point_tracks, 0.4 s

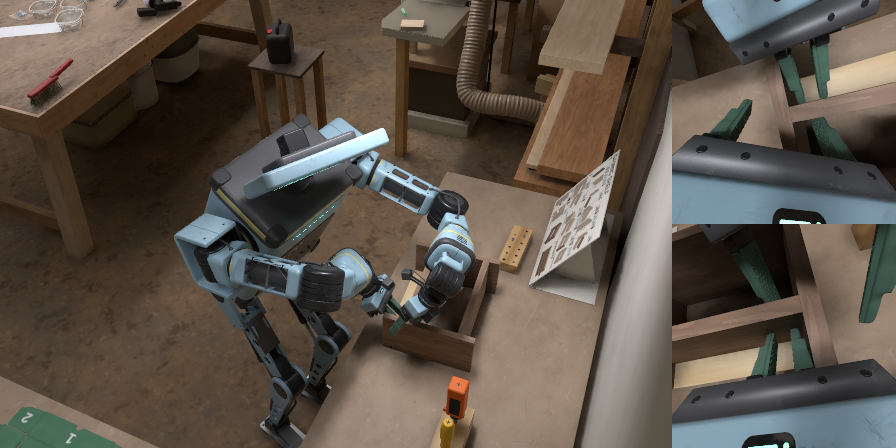R 179 261 1835, 67 69 29, -38 65 -66, 20. L 188 271 1780, -41 64 66, 73 -21 65, 86. Base. Camera 2312, -5 -73 -68
0: (371.5, 288.7, 1.800)
1: (402.0, 311.9, 1.848)
2: (397.4, 322.7, 1.822)
10: (427.1, 298.7, 1.702)
11: (417.5, 317.9, 1.815)
12: (391.6, 329.8, 1.746)
base: (0.000, 0.000, 0.000)

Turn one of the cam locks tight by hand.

0: (377.3, 291.0, 1.794)
1: (409.2, 314.0, 1.837)
2: (404.5, 324.8, 1.811)
10: (422.2, 302.1, 1.717)
11: (409.2, 319.6, 1.830)
12: (385.4, 331.7, 1.758)
